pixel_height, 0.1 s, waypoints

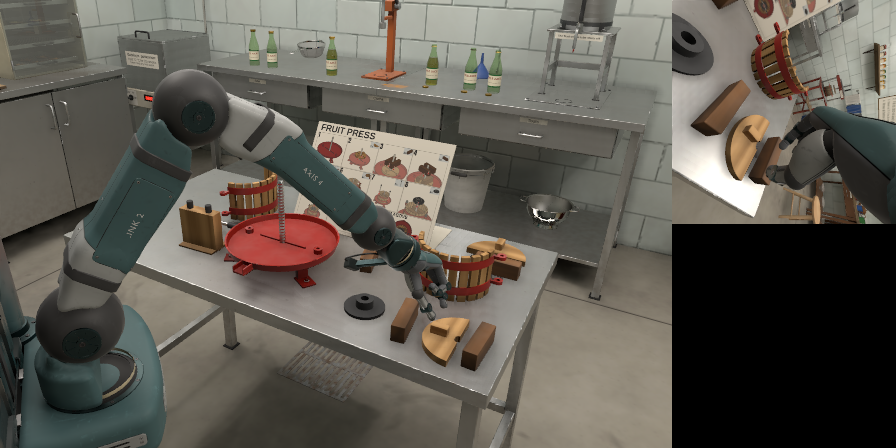R 195 606 879, 35 90 -25, 61 -2 80, 17, tips 15 24 124, 15 70 125, 6 44 74. Base. Camera 716, 0 44 90, 100 -1 0

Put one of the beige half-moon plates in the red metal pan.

R442302093495488495502t500499500i499501500m500500500
